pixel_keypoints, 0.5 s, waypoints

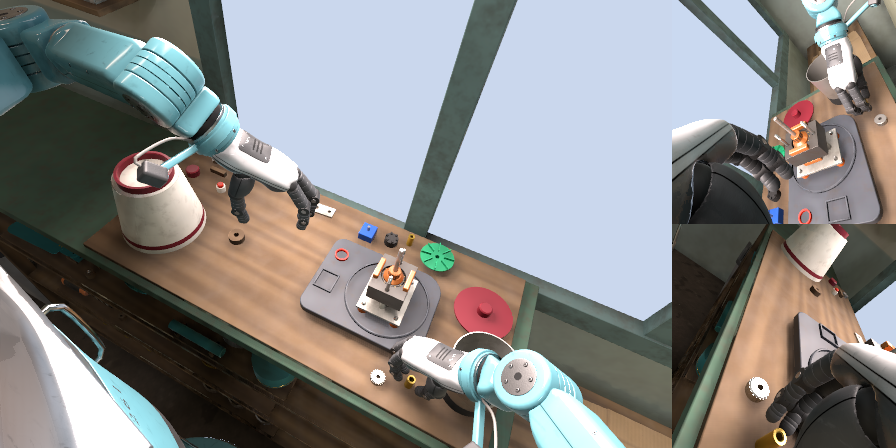R 117 244 615, -10 62 78, -68 -61 41, 22, tips 15 29 124, 23 65 125, 7 65 125. L -90 -11 561, -5 62 78, -100 -3 -4, 67, tips 15 -6 125, 24 -87 126, 6 -88 125. Base. Camera 657, 7 -64 -76

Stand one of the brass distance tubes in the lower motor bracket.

R597690499580741505568723493t500509500i500491500m500489500 L430392501408487500466490500t499500500i500500500m500500500 B500500500
